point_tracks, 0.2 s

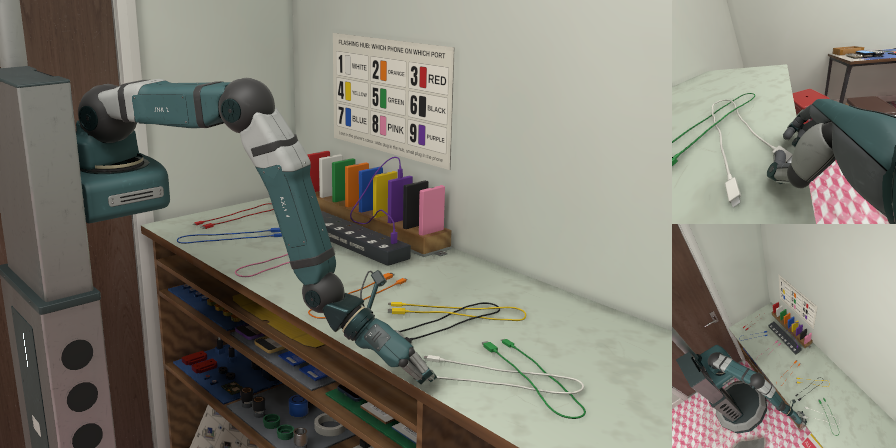R 165 264 1470, 70 60 39, 29 27 -92, 12, tips 17 28 106, 18 66 108, 6 44 74. Base. Camera 732, -1 -95 -32
0: (382.1, 335.5, 1.423)
1: (424.6, 368.4, 1.485)
2: (431.7, 376.2, 1.456)
3: (0.017, 0.028, 0.106)
4: (0.018, 0.066, 0.108)
5: (0.006, 0.044, 0.074)
base: (0.000, 0.000, 0.000)

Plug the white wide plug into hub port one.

0: (386.0, 340.5, 1.428)
1: (428.2, 373.0, 1.490)
2: (435.3, 380.8, 1.461)
4: (0.017, 0.066, 0.108)
5: (0.006, 0.044, 0.075)
